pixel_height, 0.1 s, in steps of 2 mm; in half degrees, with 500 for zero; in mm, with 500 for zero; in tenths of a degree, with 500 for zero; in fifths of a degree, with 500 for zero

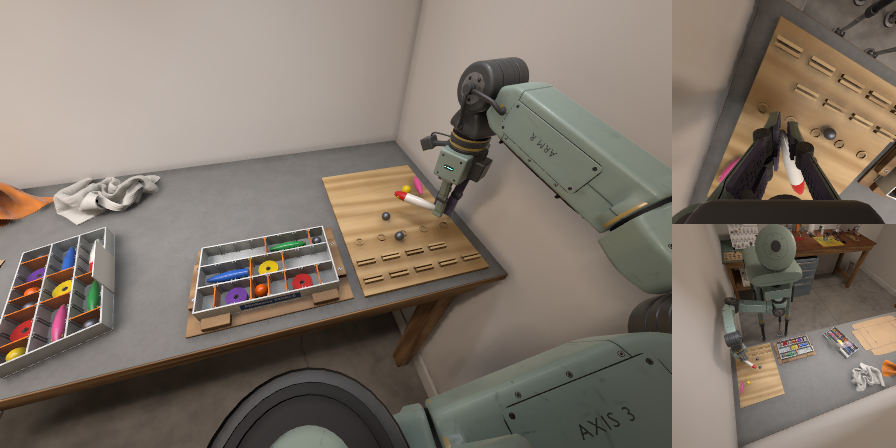R 231 374 411, 0 100 0, -75 0 -66, 8. Base. Head -14 46. Camera 1261, 0 72 69, 100 0 0

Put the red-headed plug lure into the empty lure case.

R418208445499528500492 B500500500 E500500
